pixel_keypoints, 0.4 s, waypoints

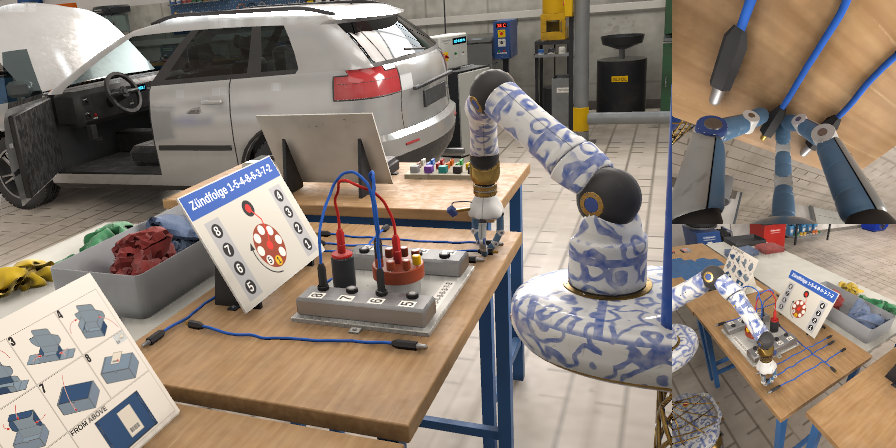R 397 61 1901, 10 93 36, 38 -37 85, 10, tips 0 -28 146, 6 2 147, -5 2 147. Base. Camera 1496, -9 -95 -30

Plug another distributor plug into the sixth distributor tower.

R647473501647542498651531506t500526488i467483470m532483470 B500500500
